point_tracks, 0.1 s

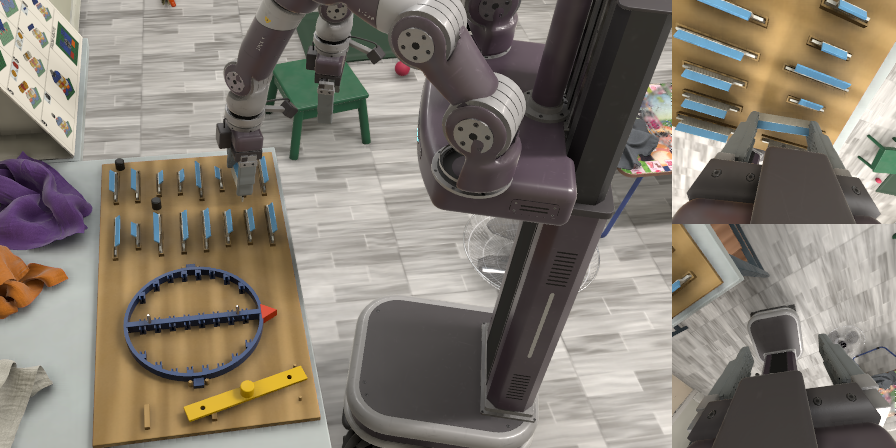R -14 -243 1627, -5 70 71, 14 -70 70, 94. L -179 -91 1525, -14 72 68, -31 -69 66, 69. Base. Camera 1072, 5 -70 -71
0: (330.8, 48.6, 1.541)
1: (323.6, 117.8, 1.587)
2: (332.1, 83.7, 1.667)
10: (243.0, 122.2, 1.443)
11: (233.1, 158.8, 1.554)
12: (244.4, 189.8, 1.496)
base: (0.000, 0.000, 0.000)

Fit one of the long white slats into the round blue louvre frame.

0: (331.1, 48.6, 1.541)
1: (323.8, 117.8, 1.587)
2: (332.3, 83.6, 1.667)
10: (241.3, 114.7, 1.422)
11: (232.0, 153.7, 1.530)
12: (242.4, 182.0, 1.477)
